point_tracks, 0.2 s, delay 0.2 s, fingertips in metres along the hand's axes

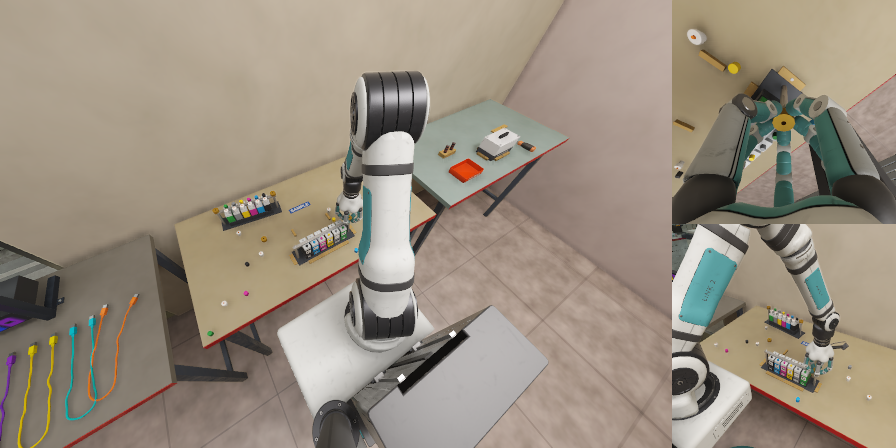R 55 -26 944, 0 58 82, 28 78 -55, 19, tips 0 -18 146, 17 -6 146, 10 14 146, -11 14 146, -18 -6 146. Base. Camera 861, 0 -58 -82
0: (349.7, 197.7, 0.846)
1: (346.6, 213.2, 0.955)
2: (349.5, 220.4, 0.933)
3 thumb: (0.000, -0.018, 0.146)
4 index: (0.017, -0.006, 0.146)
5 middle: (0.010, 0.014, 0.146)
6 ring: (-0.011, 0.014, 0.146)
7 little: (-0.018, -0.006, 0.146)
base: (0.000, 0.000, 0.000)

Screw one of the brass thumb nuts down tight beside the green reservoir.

0: (349.6, 197.4, 0.845)
1: (346.4, 212.8, 0.954)
2: (349.7, 220.4, 0.931)
3 thumb: (0.000, -0.019, 0.146)
4 index: (0.018, -0.006, 0.146)
5 middle: (0.010, 0.015, 0.146)
6 ring: (-0.011, 0.015, 0.146)
7 little: (-0.019, -0.006, 0.146)
